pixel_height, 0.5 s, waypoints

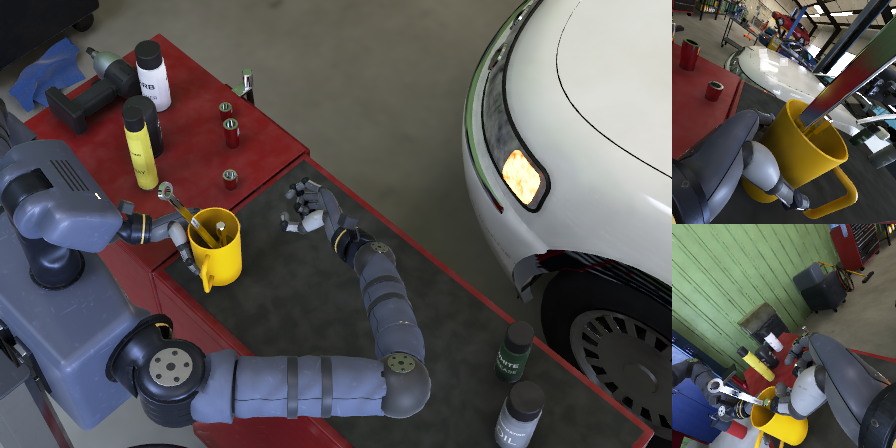R -84 1550 1094, -94 27 21, 20 -4 98, 17, tips 17 25 107, 18 69 108, 7 44 74, -10 40 66, -21 39 60. L -218 1721 1114, 79 31 -53, -55 0 -83, 96, tips 15 19 119, 21 -109 123, 3 -111 123, -13 -111 119, -28 -105 102. Camera 1791, 1 83 56, 100 -1 0

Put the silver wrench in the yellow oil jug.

R281205242500500500499t501501500i500500500m500500499r500500500l500500500 L198232085t500500500i501496498m500499499r501497499l499494495
